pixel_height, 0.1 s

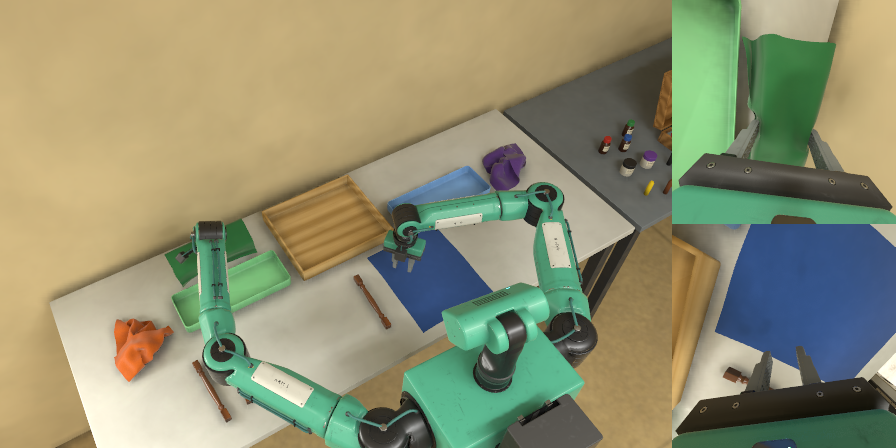R 164 1493 1085, 1 100 0, 93 -1 -37, 35. L -420 1460 1132, -26 86 43, -44 -50 74, 71. Base. Camera 1566, -2 77 64, 100 2 0

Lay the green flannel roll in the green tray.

R402264073 L206247107500500500491 B500500500
